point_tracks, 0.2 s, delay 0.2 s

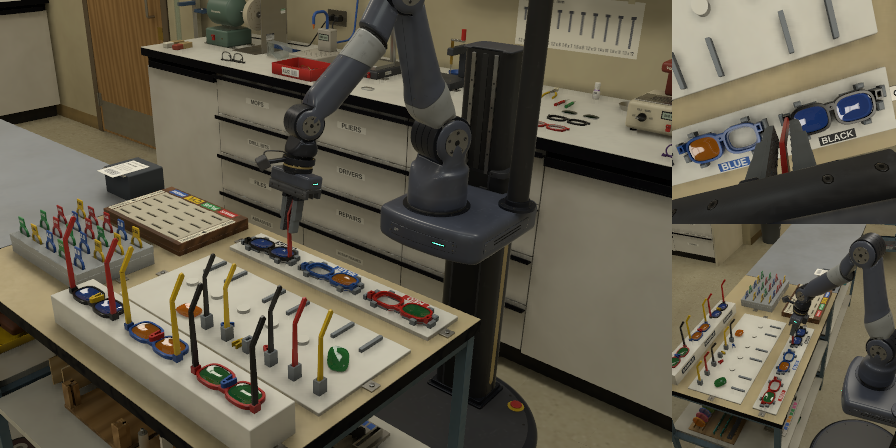R -100 4 1552, -15 95 26, -73 -29 61, 16. Base. Camera 730, 1 -91 -41
0: (296.2, 170.3, 1.521)
1: (294.3, 227.1, 1.541)
2: (282.7, 222.3, 1.563)
base: (0.000, 0.000, 0.000)

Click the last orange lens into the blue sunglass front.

0: (295.3, 167.4, 1.518)
1: (294.7, 225.0, 1.535)
2: (280.6, 219.2, 1.562)
